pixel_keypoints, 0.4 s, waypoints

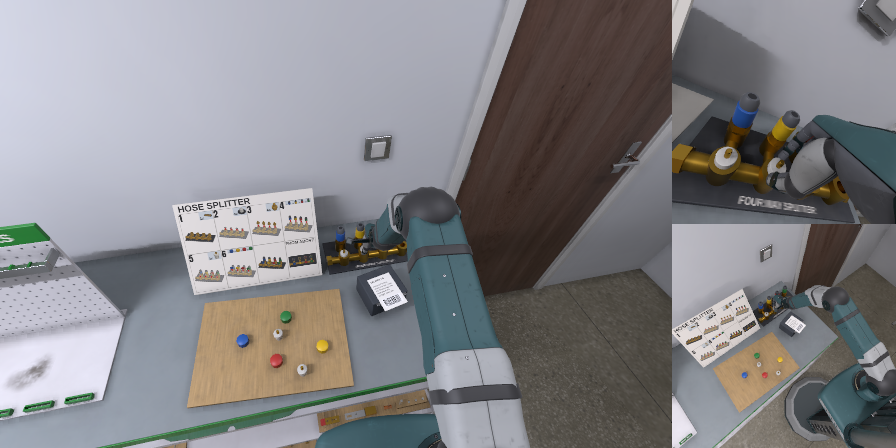R 98 81 1107, -18 64 75, 16 -73 67, 11, tips 15 29 124, 15 67 125, 7 45 63. Base. Camera 928, 0 -69 -72

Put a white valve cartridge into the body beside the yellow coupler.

R537501502527541498528527504t500495500i500502500m500499502 B500500500
